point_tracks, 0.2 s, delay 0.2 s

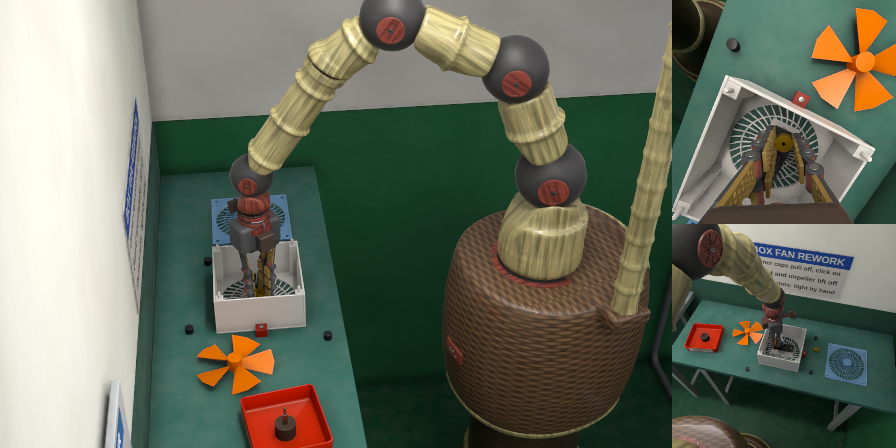R -158 135 1998, 0 81 58, -81 34 -47, 22. Base. Camera 1344, 0 -81 -59
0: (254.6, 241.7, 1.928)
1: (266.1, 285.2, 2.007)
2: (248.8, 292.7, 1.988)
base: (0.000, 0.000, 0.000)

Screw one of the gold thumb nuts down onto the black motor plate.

0: (254.7, 243.5, 1.931)
1: (264.4, 287.5, 2.008)
2: (250.6, 293.6, 1.993)
